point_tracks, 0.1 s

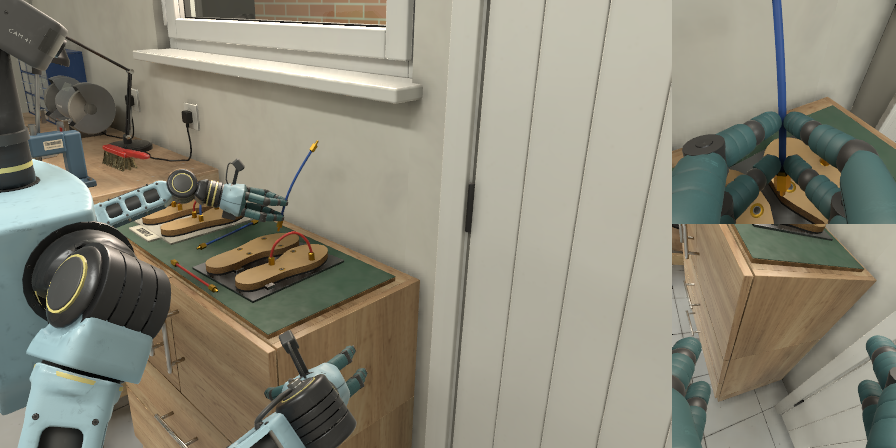R -29 234 840, -3 12 99, 89 -45 8, 112, tips 19 -66 131, 19 66 131, -19 66 131, -19 -66 131. L -132 -35 1327, 96 22 20, 13 29 -95, 1, tips 19 7 133, 19 -10 133, -19 -10 133, -19 8 133. Base. Camera 599, -1 -93 -37
0: (315.1, 398.0, 0.721)
1: (274.7, 404.3, 0.835)
2: (355.0, 361.7, 0.846)
3: (0.019, -0.066, 0.131)
4: (0.019, 0.066, 0.131)
5: (-0.019, 0.066, 0.131)
6: (-0.019, -0.066, 0.131)
10: (226.3, 196.0, 1.303)
11: (278.0, 209.0, 1.317)
12: (277.7, 206.6, 1.337)
13: (0.019, 0.007, 0.133)
14: (0.019, -0.010, 0.133)
15: (-0.019, -0.010, 0.133)
16: (-0.019, 0.008, 0.133)
base: (0.000, 0.000, 0.000)

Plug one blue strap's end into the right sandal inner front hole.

0: (315.0, 398.1, 0.721)
1: (274.6, 404.4, 0.835)
2: (354.9, 361.8, 0.846)
10: (232.1, 211.3, 1.313)
11: (284.6, 215.8, 1.314)
12: (284.8, 212.9, 1.333)
13: (0.019, -0.033, 0.098)
14: (0.019, 0.042, 0.077)
15: (-0.019, 0.041, 0.078)
16: (-0.019, -0.042, 0.077)
